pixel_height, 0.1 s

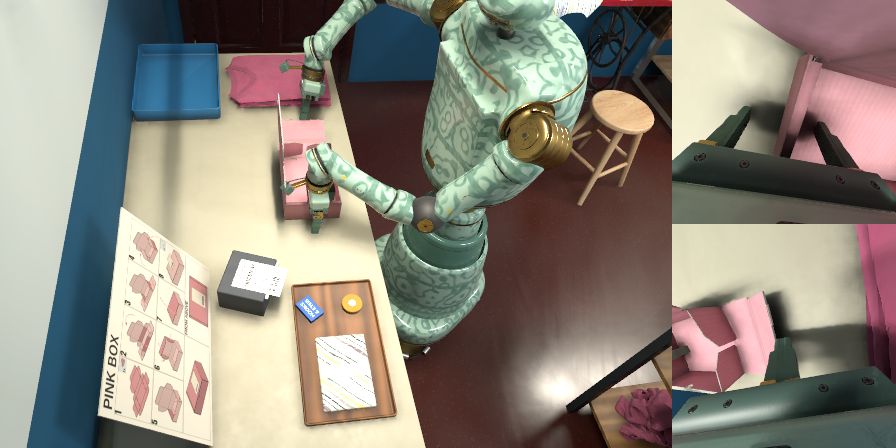R 3 1076 1237, -14 92 -35, -11 34 93, 0. L 45 1108 878, -4 100 -1, -14 0 99, 89. Base. Camera 1123, 8 79 61, 100 -10 0

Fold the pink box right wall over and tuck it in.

R303116053479500498500 L312216005496499499501 B500500500
